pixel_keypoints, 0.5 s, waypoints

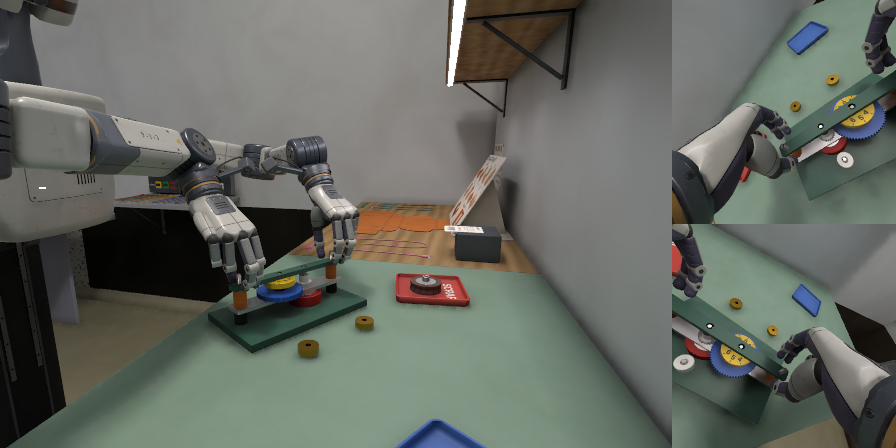R -154 87 605, 5 97 23, 71 13 -69, 35, tips 15 22 125, 24 72 125, 7 72 125, -10 41 64, -22 39 57. L -12 60 733, -3 99 16, -64 -14 75, 36, tips 15 -21 125, 24 -72 126, 7 -72 125, -10 -41 64, -22 -40 57. Base. Camera 1121, 0 -98 -20

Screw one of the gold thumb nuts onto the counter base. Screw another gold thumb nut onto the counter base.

R424438438415550439444560441t500496499i500504500m500504500r500499502l501500503 L507428415497522431515533411t500503500i499497500m500497500r500501502l501500502
